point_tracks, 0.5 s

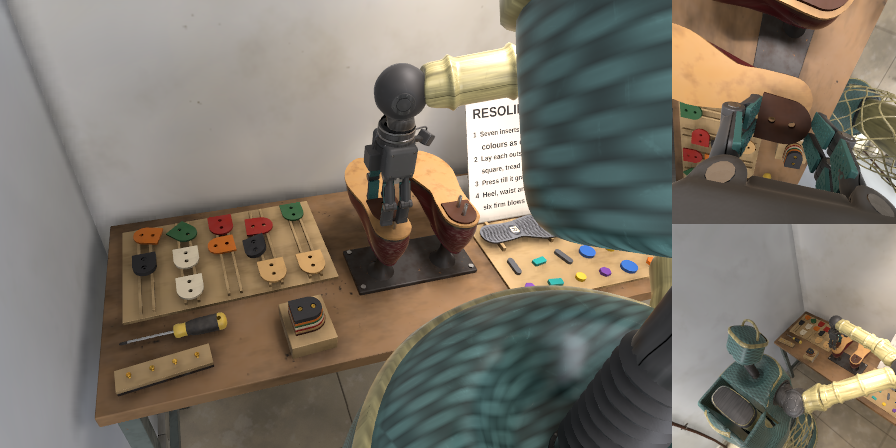R 96 -38 931, -3 74 67, 27 65 -71, 65. Base. Camera 822, 3 -74 -67
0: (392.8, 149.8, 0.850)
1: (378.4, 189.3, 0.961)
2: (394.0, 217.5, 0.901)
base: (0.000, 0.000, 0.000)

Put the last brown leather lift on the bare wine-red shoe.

0: (401.1, 153.7, 0.860)
1: (386.6, 193.3, 0.969)
2: (401.1, 219.5, 0.913)
